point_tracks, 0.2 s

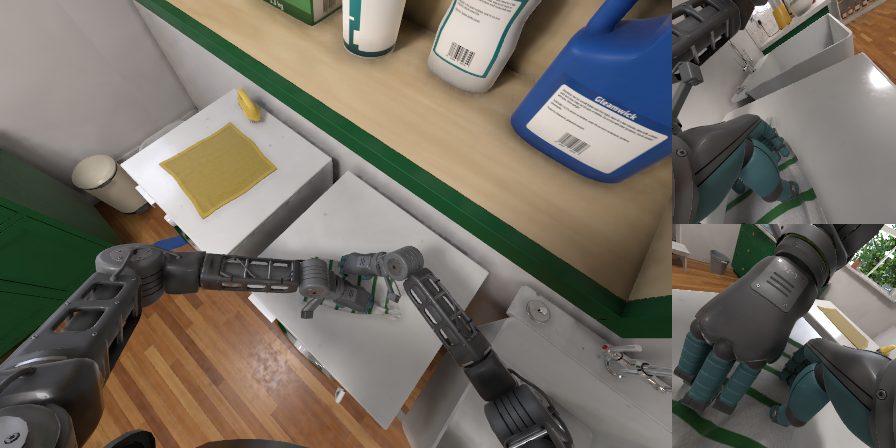R 60 160 808, 0 40 92, -96 -25 11, 38, tips 15 20 124, 21 74 125, 4 73 125, -12 75 122. L 47 243 770, 1 40 92, -97 -22 11, 39, tips 15 -20 125, 21 -73 126, 4 -74 125, -13 -75 122. Base. Head 14 66. Camera 818, 0 -41 -91
0: (357.0, 264.2, 0.698)
1: (363.1, 276.5, 0.804)
2: (345.0, 271.5, 0.811)
3: (0.015, 0.020, 0.124)
4: (0.021, 0.074, 0.125)
5: (0.004, 0.073, 0.125)
6: (-0.012, 0.075, 0.122)
10: (352.9, 298.9, 0.660)
11: (341.2, 301.8, 0.773)
12: (360.3, 306.7, 0.767)
13: (0.015, -0.020, 0.125)
14: (0.021, -0.073, 0.126)
15: (0.004, -0.074, 0.125)
16: (-0.013, -0.075, 0.122)
base: (0.000, 0.000, 0.000)
head: (0.242, 1.154)

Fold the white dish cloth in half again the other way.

0: (357.1, 265.1, 0.701)
1: (362.1, 277.1, 0.808)
2: (346.5, 272.8, 0.813)
3: (0.015, 0.024, 0.124)
4: (0.021, 0.070, 0.125)
5: (0.004, 0.069, 0.125)
6: (-0.012, 0.070, 0.122)
10: (352.3, 299.5, 0.664)
11: (342.3, 302.6, 0.777)
12: (357.9, 306.7, 0.772)
13: (0.015, -0.026, 0.125)
14: (0.021, -0.068, 0.126)
15: (0.004, -0.069, 0.125)
16: (-0.013, -0.070, 0.122)
